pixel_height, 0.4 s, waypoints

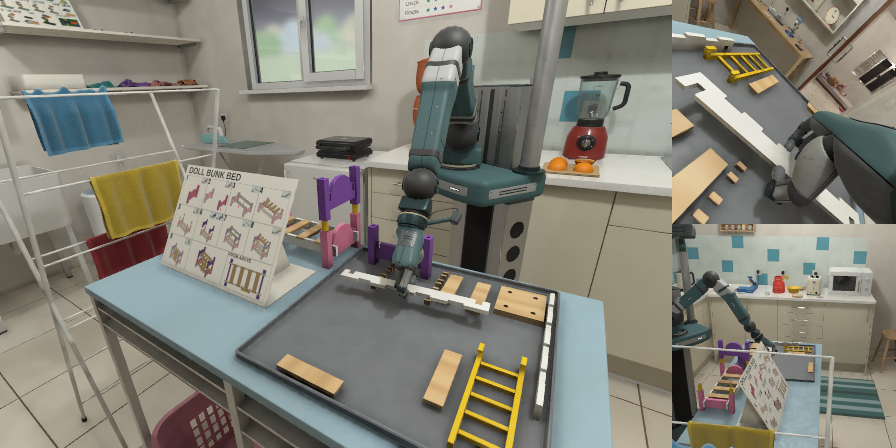R 138 419 636, 0 100 -1, -48 0 -88, 15, tips 17 26 107, 17 67 108, 6 44 65. Base. Camera 462, -2 37 93, 100 4 0

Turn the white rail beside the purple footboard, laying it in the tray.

R407242118502507499485t500502499i500496499m500500500 B500500500
